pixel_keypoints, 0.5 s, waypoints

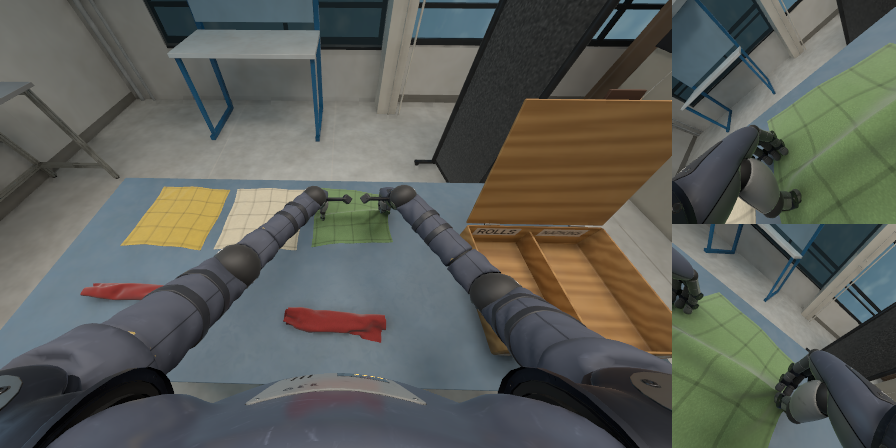R 173 -53 843, 0 55 84, 1 -84 55, 0, tips 16 42 123, 20 57 125, 4 57 125, -12 52 121, -28 54 110. L -50 -52 897, 0 58 82, -1 82 -58, 51, tips 15 -14 124, 21 -80 125, 4 -80 125, -13 -80 122, -28 -83 109. Base. Head 0 54. Camera 716, 0 -58 -81

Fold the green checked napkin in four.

R551445500t500505499i500494498m500497499r500499500l500500500 L485450505486489508487472500t501491499i500504500m500502500r500505500l500506500 B500500500 E500500
